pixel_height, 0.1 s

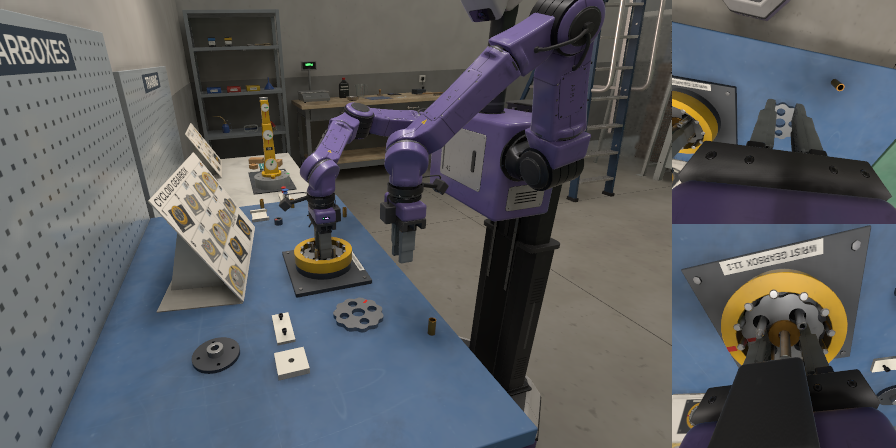R -48 456 863, -1 100 0, 27 0 -96, 41. L 126 381 694, 0 100 0, 27 0 -96, 23. Base. Camera 514, -1 41 91, 100 3 0

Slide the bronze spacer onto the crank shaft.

R322249055499500499511 L401252132 B500500500
